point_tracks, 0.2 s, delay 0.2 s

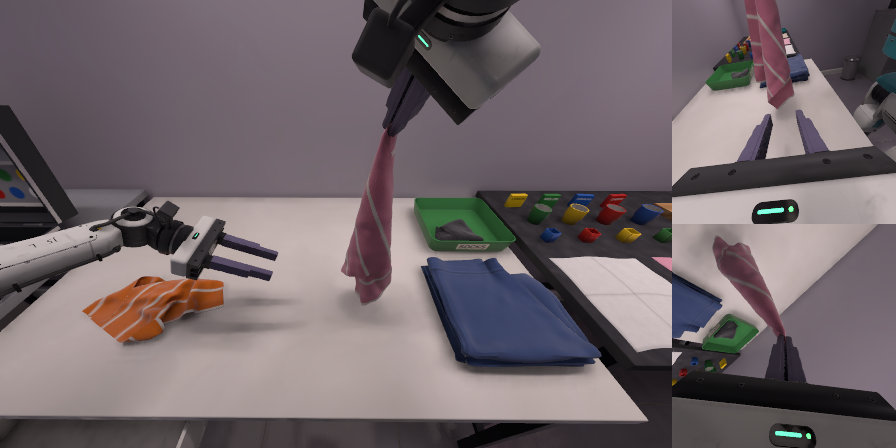R 83 -143 315, 1 5 100, -63 -77 5, 2. L -148 90 495, 91 33 26, -1 64 -77, 45. Base. Head 0 40. Camera 1376, 0 -77 -64
0: (428.9, 52.4, 0.195)
1: (399.1, 127.6, 0.315)
2: (389.0, 115.8, 0.316)
10: (210.7, 247.5, 0.463)
11: (264.3, 275.7, 0.470)
12: (271.3, 252.7, 0.519)
base: (0.000, 0.000, 0.000)
head: (0.000, 0.698)

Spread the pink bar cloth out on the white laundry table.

0: (428.2, 51.1, 0.197)
1: (401.0, 126.9, 0.316)
2: (387.3, 115.7, 0.317)
10: (210.6, 247.4, 0.463)
11: (264.2, 275.6, 0.470)
12: (271.2, 252.7, 0.519)
